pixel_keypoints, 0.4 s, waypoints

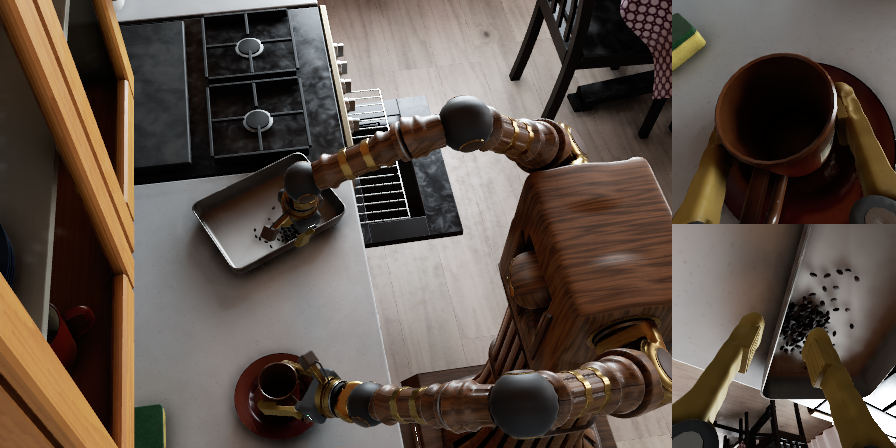R -82 11 1598, -12 41 90, -54 -79 29, 34. L -104 297 1446, -76 0 66, 44 -74 51, 71. Camera 2330, 0 -56 -83

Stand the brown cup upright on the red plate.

R462470501465524501451492501 L491756500457705503427781497
